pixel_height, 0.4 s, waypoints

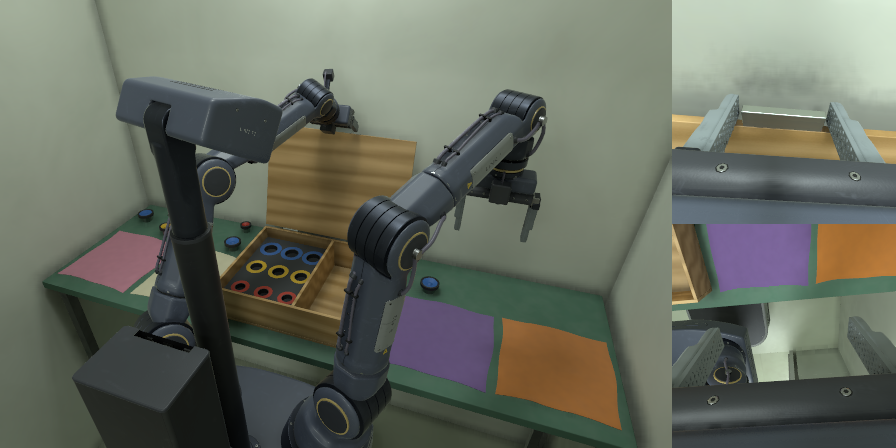R 295 458 701, 0 100 0, 94 0 -33, 110. L 12 426 1172, 27 57 77, 94 0 -33, 77. Base. Camera 846, 0 54 84, 100 0 0

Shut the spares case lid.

R490227388 L340125419500500500490 B500500500
